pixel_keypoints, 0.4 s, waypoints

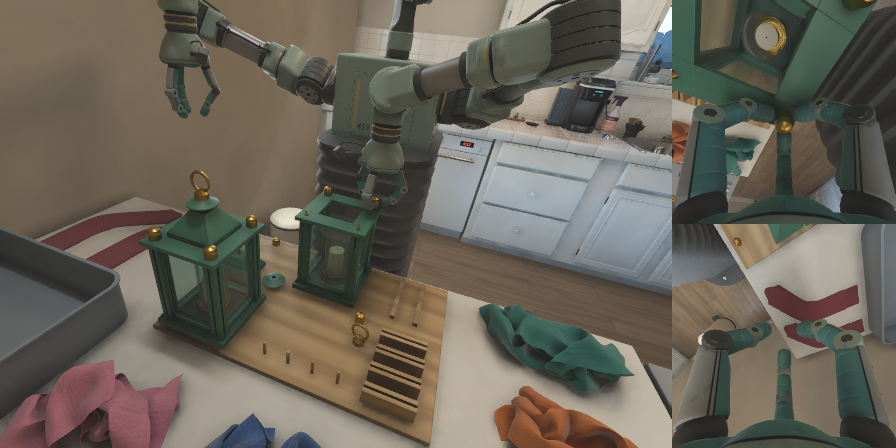R -322 -255 722, -9 86 50, -97 3 -23, 34, tips 0 -25 146, 22 13 146, -22 13 146. L 86 -43 733, -9 86 50, -55 -46 70, 25, tips 0 21 133, 18 -10 133, -17 -10 133. Base. Camera 530, 9 -86 -50

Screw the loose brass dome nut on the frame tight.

R348237500371329501341327499i500501500m500500500 L545393500526469477548471523t500500500i499500500m500500500 B500500500
